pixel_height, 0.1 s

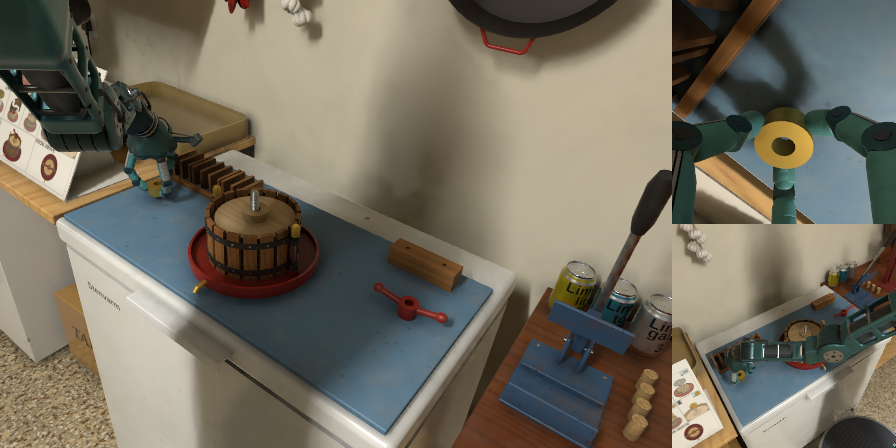R -351 566 985, -2 99 14, -38 12 -92, 37, tips 0 -25 152, 23 13 152, -25 14 152. Base. Camera 611, 5 54 84, 100 -8 0

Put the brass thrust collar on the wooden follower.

R160173079499502500485t500531482i462478472m540477471 B500500500
